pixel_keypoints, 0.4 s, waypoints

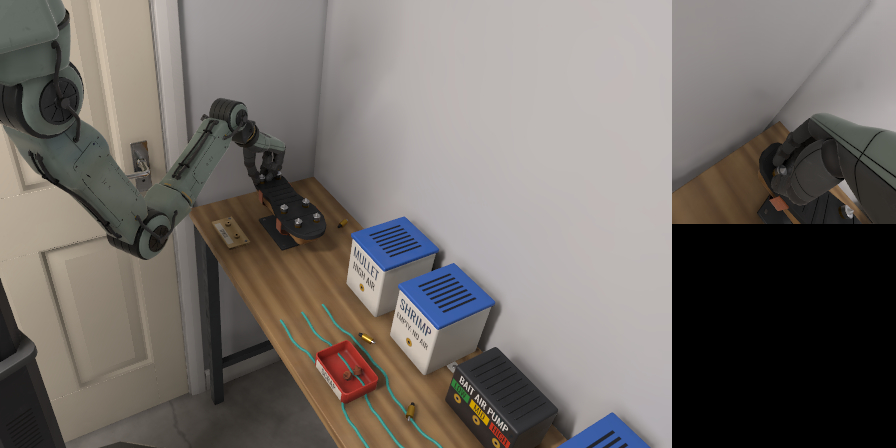R -199 -129 1581, -9 78 62, 66 -41 62, 12, tips 20 40 148, 31 71 150, 7 71 149, -13 51 67. Base. Camera 1014, 9 -78 -62

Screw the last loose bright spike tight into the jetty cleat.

R426367499422432496428421502t500497500i500504500m500504500r500500500 B500500500
